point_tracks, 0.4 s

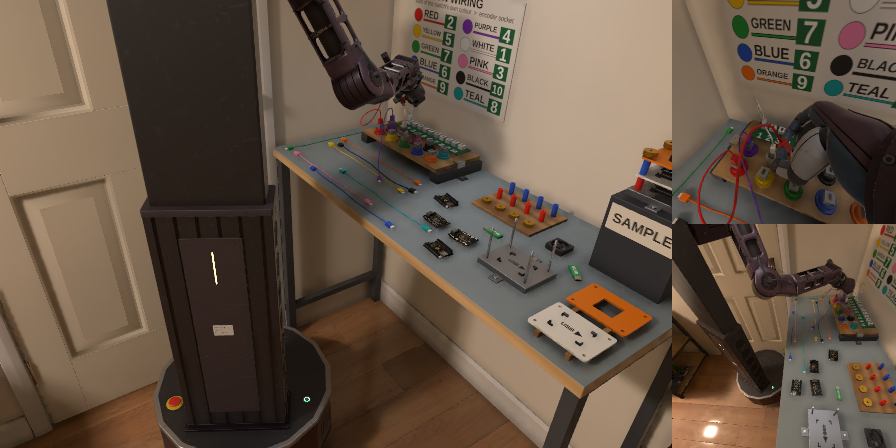R 189 -352 1470, -33 39 86, 85 -27 46, 1, tips 15 29 90, 16 48 91, 6 37 53, -8 36 47, -18 35 43. Base. Camera 1446, 1 -85 -53
0: (420.4, 73.9, 1.367)
1: (397.6, 101.4, 1.465)
2: (403.5, 100.2, 1.475)
3: (0.015, 0.029, 0.090)
4: (0.016, 0.048, 0.091)
5: (0.006, 0.037, 0.053)
6: (-0.008, 0.036, 0.047)
7: (-0.018, 0.035, 0.043)
base: (0.000, 0.000, 0.000)

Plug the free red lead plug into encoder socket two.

0: (420.3, 75.9, 1.370)
1: (397.7, 103.2, 1.468)
2: (403.2, 102.1, 1.477)
3: (0.017, 0.045, 0.081)
4: (0.019, 0.032, 0.080)
6: (-0.008, 0.037, 0.047)
